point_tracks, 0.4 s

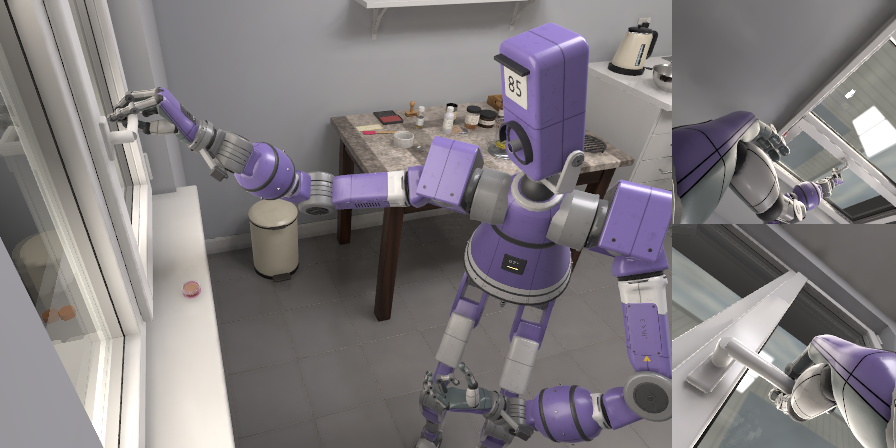R -388 -191 860, -96 15 -24, 3 -80 -59, 0, tips 16 47 122, 25 49 125, 5 41 119, -10 43 54. L 244 330 1070, -43 -84 -33, 90 -38 -21, 59, tips 15 -10 125, 24 -84 125, 7 -84 125, -10 -40 66. Camera 1783, 2 -81 -59
0: (185.9, 109.5, 0.890)
1: (117.2, 120.7, 0.866)
2: (114.5, 110.2, 0.854)
3: (0.016, 0.047, 0.122)
4: (0.025, 0.049, 0.125)
5: (0.005, 0.041, 0.119)
6: (-0.010, 0.043, 0.054)
10: (464.3, 411.7, 1.110)
11: (462.6, 367.0, 1.062)
12: (428.7, 378.4, 1.079)
13: (0.015, -0.010, 0.125)
14: (0.024, -0.084, 0.125)
15: (0.007, -0.084, 0.125)
16: (-0.010, -0.040, 0.066)

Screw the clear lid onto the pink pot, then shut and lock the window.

0: (183.0, 112.9, 0.893)
1: (114.7, 124.9, 0.869)
2: (111.9, 114.2, 0.858)
3: (0.017, 0.068, 0.111)
4: (0.017, 0.030, 0.115)
5: (0.005, 0.039, 0.117)
6: (-0.010, 0.043, 0.056)
10: (464.0, 411.7, 1.110)
11: (462.2, 367.1, 1.062)
12: (428.3, 378.5, 1.079)
15: (0.006, -0.085, 0.125)
16: (-0.010, -0.040, 0.065)
